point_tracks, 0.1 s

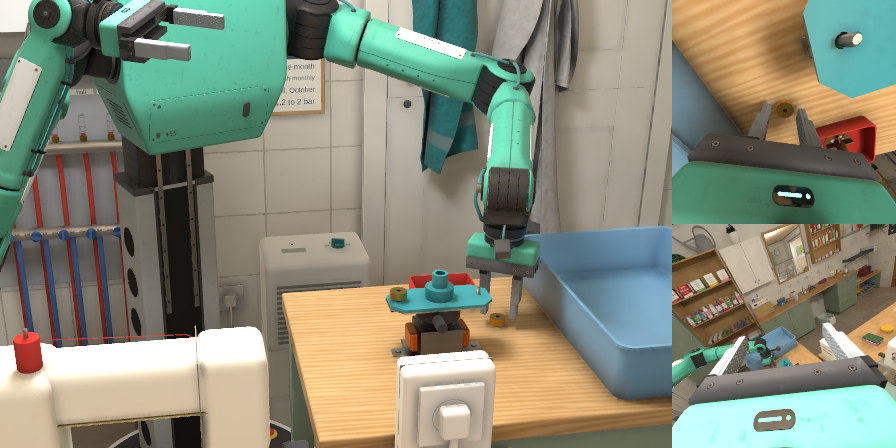R -186 -255 1268, 96 16 -22, -27 51 -82, 110. L 271 140 1553, -1 93 36, -92 -14 36, 38. Base. Camera 733, 0 -93 -37
0: (117.7, 25.0, 1.294)
1: (216.1, 19.4, 1.321)
2: (178.7, 52.4, 1.215)
10: (503.2, 240.4, 1.510)
11: (481.0, 304.1, 1.563)
12: (515.3, 310.2, 1.542)
base: (0.000, 0.000, 0.000)

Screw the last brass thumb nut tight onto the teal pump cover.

0: (117.6, 24.9, 1.294)
1: (216.0, 19.3, 1.321)
2: (178.7, 52.4, 1.215)
10: (502.7, 242.4, 1.512)
11: (480.6, 306.0, 1.566)
12: (514.8, 312.1, 1.545)
